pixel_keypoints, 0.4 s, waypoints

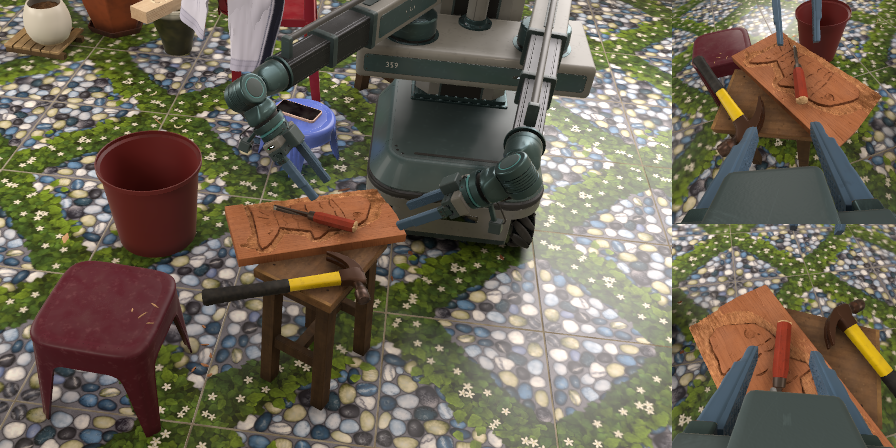R -37 -79 1567, 59 75 30, -37 58 -72, 55. L 141 -19 1476, -75 27 60, 36 -59 72, 56. Camera 1424, 5 -76 -65

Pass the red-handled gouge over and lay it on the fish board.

R447368496488422497474451497 L623451496578462497565496496
